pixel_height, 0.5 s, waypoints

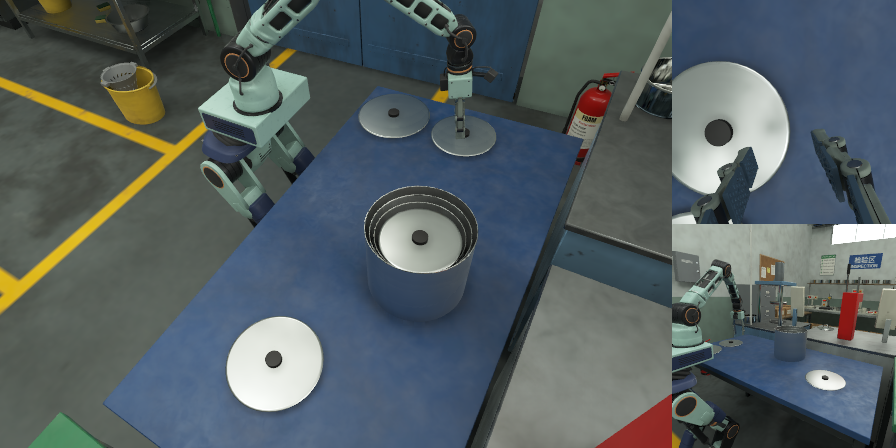R 285 851 1052, 12 99 -2, -14 0 -99, 58. Base. Camera 971, -7 77 64, 100 9 0

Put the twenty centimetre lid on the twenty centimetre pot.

R464117070501482508500 B500500500
